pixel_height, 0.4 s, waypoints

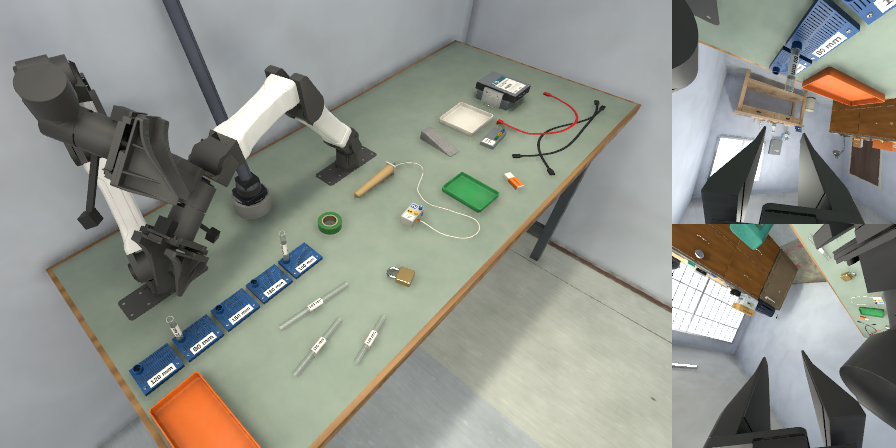R -244 417 448, 92 34 -20, -3 58 82, 44. L -320 639 445, -38 52 -76, 90 1 -44, 45. Camera 797, -2 73 68, 100 3 0

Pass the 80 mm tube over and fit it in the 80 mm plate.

done
